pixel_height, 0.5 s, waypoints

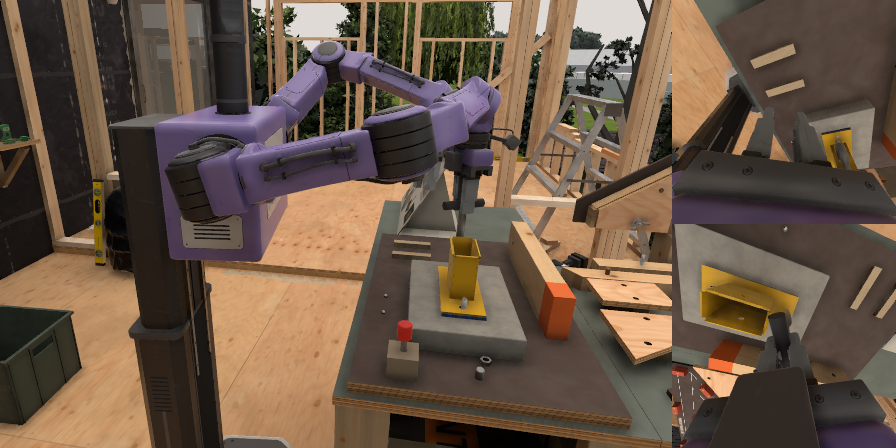R 267 278 892, 0 100 0, -31 0 95, 17. L 229 292 1119, -13 98 -14, 76 0 -65, 27. Base. Camera 504, 0 34 94, 100 -1 0

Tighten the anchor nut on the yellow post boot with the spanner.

R464206224500494500483 L423183213 B500500500
